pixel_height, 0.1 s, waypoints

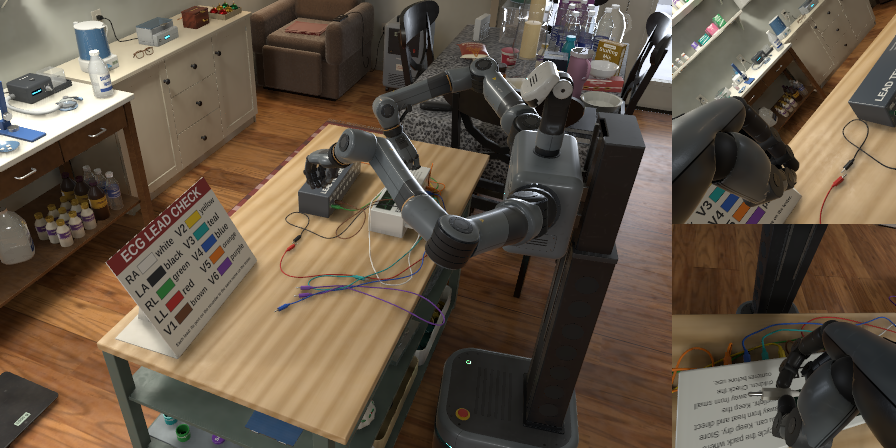R 236 994 1770, 8 93 36, 51 27 -82, 0, tips 15 34 108, 25 54 110, 6 45 63, -14 43 56. L -39 833 1397, -14 98 14, 67 19 -71, 0, tips 16 -41 122, 24 -52 125, 6 -51 125, -13 -52 121. Base. Camera 1129, 0 57 82, 100 0 0

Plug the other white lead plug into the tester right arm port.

R405168145502471504501t503509496i499491495m500499501r500500500 L322181296501501500500t501498500i500502500m500501500r500500500 B500500500
